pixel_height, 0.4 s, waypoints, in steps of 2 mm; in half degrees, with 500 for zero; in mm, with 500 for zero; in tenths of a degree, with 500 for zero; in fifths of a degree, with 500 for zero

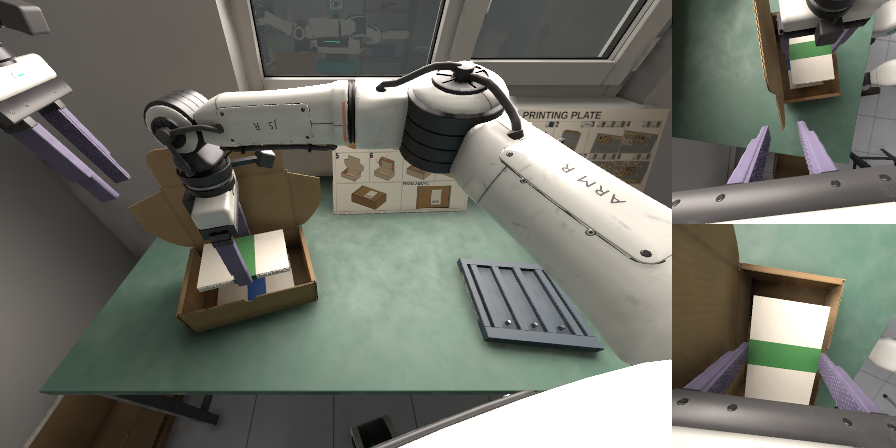R -184 362 285, 0 100 0, 28 0 -96, 107. L -372 214 318, 16 98 7, 28 2 -96, 45. Base. Head -16 44. Camera 1205, 0 69 72, 100 0 0

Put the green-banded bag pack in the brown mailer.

R248264402500500500491 L111183496 B500500500 E501500
